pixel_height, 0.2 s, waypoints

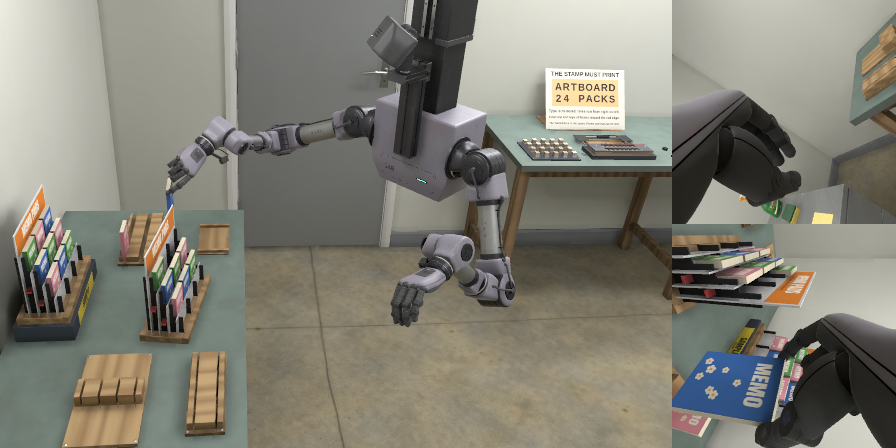R -443 926 1805, -79 61 -9, 8 -4 -100, 47, tips 15 4 124, 24 89 126, 5 44 65, -12 42 57, -27 39 52. L 217 962 1244, -22 80 -55, 74 50 45, 14, tips 15 -32 124, 22 -62 125, 5 -61 125, -12 -62 122, -31 -63 110. Base. Camera 1189, 3 50 87, 100 -6 0

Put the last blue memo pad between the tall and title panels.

R177182288499503500485t500507501i499493500m500500500r500499501l500499501 L403319228500500500501t500500500i500499500m500500500r500500500l500500500 B500500500
